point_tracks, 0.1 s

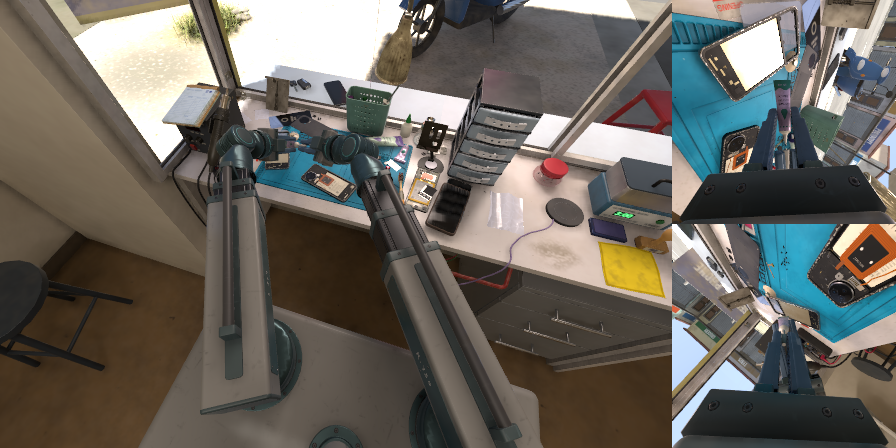R -91 -220 811, -59 -26 76, -34 94 6, 8. L -131 -235 853, 39 -25 89, 4 -96 -28, 20. Camera 672, 0 -53 -84
0: (327.3, 147.6, 0.720)
1: (304.5, 140.1, 0.810)
2: (301.2, 149.7, 0.812)
10: (266.6, 143.7, 0.747)
11: (290.7, 136.6, 0.848)
12: (290.8, 150.5, 0.859)

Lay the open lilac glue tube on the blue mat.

0: (330.5, 150.5, 0.711)
1: (307.2, 141.8, 0.800)
2: (303.9, 150.4, 0.802)
10: (266.7, 143.8, 0.747)
11: (291.0, 138.0, 0.848)
12: (290.7, 149.1, 0.858)
